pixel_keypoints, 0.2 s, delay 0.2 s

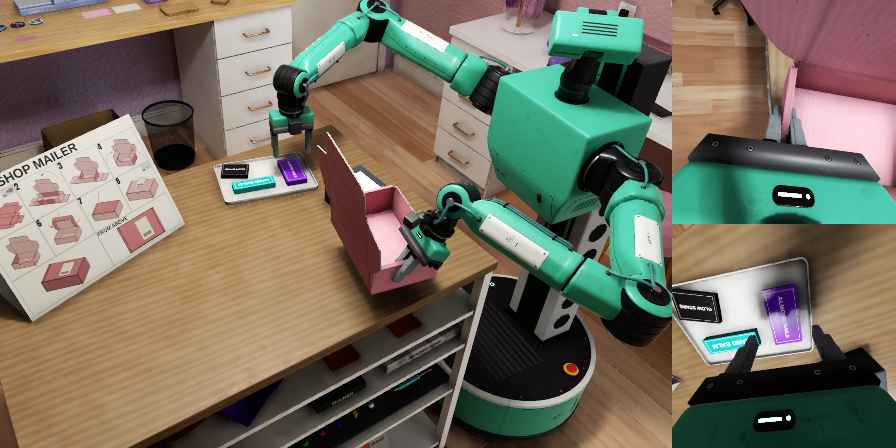R -121 -202 1664, -4 77 64, 95 -18 27, 80. L 127 105 1269, -54 73 42, -36 -65 67, 8. Base. Camera 1864, 3 -77 -64

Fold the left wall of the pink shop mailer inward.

R455332500 L589523523552578517556588520 B500500500
